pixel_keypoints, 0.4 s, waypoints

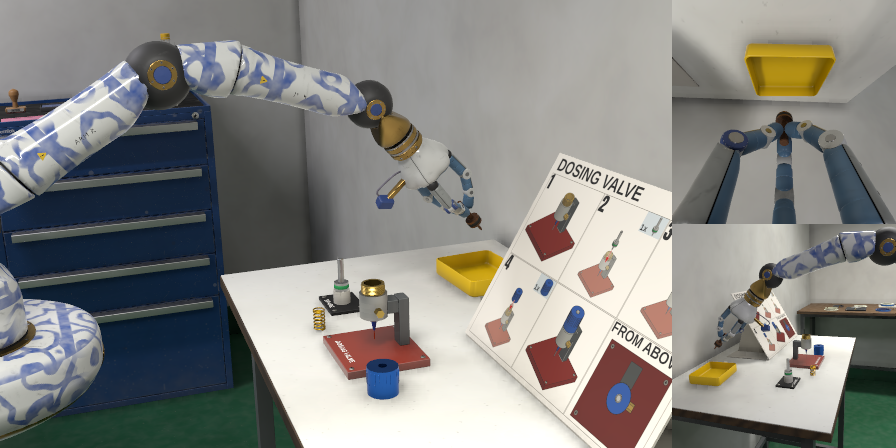R 211 -30 1441, 64 62 46, 1 -60 80, 4, tips 0 -10 146, 9 5 146, -8 5 147. Camera 1351, -4 -96 -28

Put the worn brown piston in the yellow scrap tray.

R589452526637514524634498526t500516491i480489486m520487486
